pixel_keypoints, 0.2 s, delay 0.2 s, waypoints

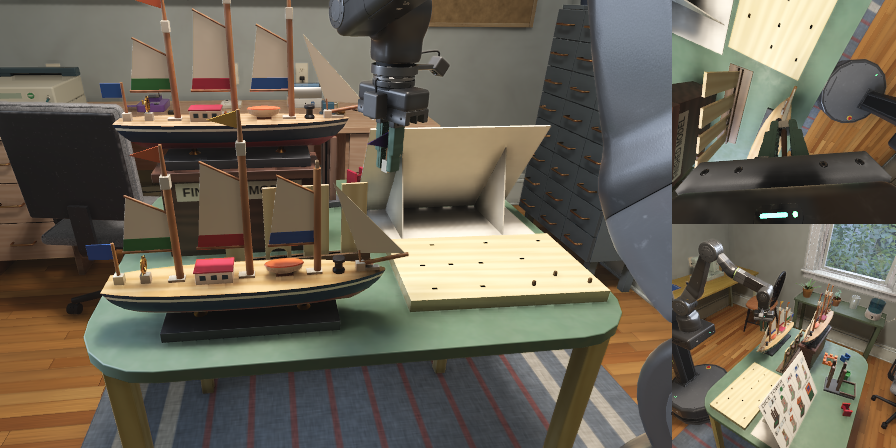R 84 -100 756, -2 90 44, 59 37 -72, 14. Base. Camera 524, 2 -90 -44

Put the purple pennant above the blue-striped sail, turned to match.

R515261457510379455515384464 B500499500
